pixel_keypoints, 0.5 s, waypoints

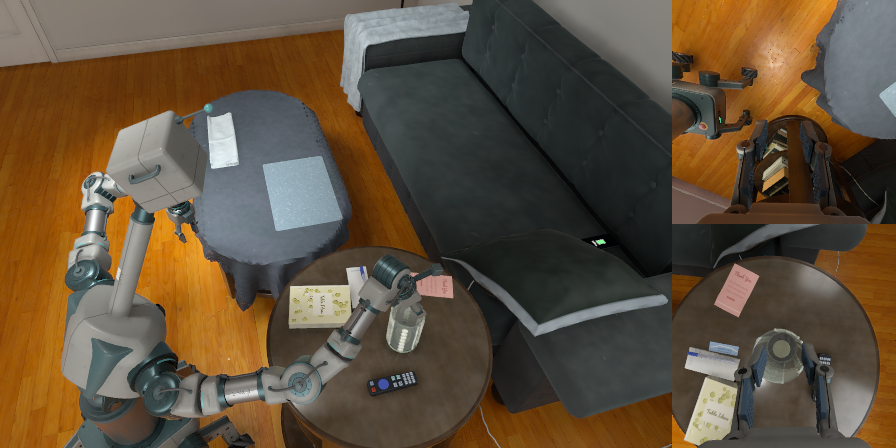R 209 213 1218, 38 47 80, 39 70 -60, 45. L -500 33 1567, -1 66 75, 60 -60 53, 42. Base. Camera 1521, 1 -66 -75

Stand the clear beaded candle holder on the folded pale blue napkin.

R567608501573616500585647500 L344477500 B500500500
